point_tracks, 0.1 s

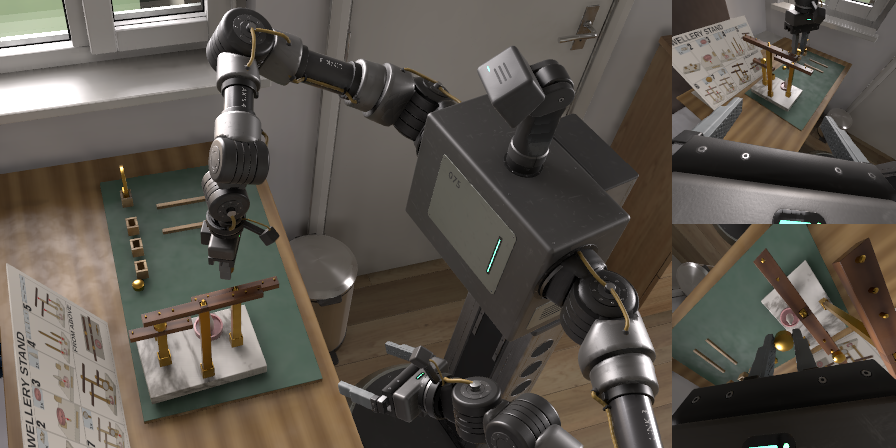R -208 82 1546, -9 64 76, -10 76 -65, 25. L 56 236 1315, -73 -17 66, 66 -43 61, 110. Base. Camera 1503, 9 -64 -76
0: (225.4, 225.5, 1.454)
1: (228.5, 256.4, 1.560)
2: (224.2, 274.9, 1.531)
10: (428.5, 390.3, 1.236)
11: (393.6, 346.6, 1.355)
12: (343.1, 390.1, 1.275)
base: (0.000, 0.000, 0.000)

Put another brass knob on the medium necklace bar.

0: (233.5, 235.1, 1.431)
1: (234.3, 267.9, 1.533)
2: (233.6, 282.5, 1.511)
10: (428.5, 390.2, 1.236)
11: (393.6, 346.5, 1.355)
12: (343.1, 389.9, 1.275)
